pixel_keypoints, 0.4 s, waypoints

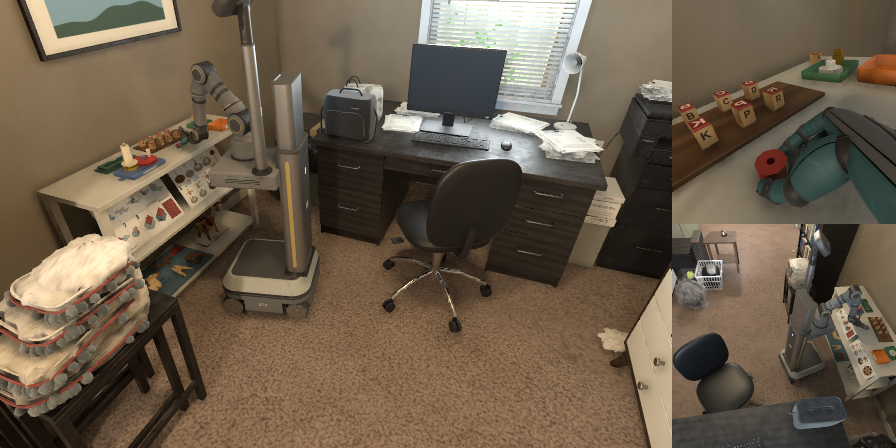R -818 -413 2117, -79 51 34, 0 -56 83, 18, tips 13 18 105, 13 59 106, 5 38 52. Base. Camera 1644, 0 -83 -56

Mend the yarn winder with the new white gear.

R358354493341377490344371496t500491500i500510500m500499505 B500500500
